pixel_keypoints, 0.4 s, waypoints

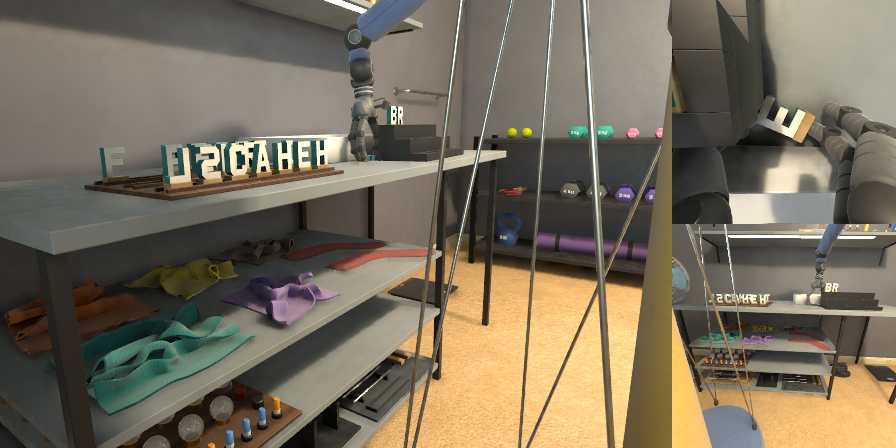R 108 -228 1437, 10 99 9, -58 13 -80, 75, tips 0 -46 177, 15 60 178, -15 43 179. Base. Camera 906, -2 -98 -21

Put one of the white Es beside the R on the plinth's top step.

R527332492537389488523388496t500506499i500500500m500492499 B500500500
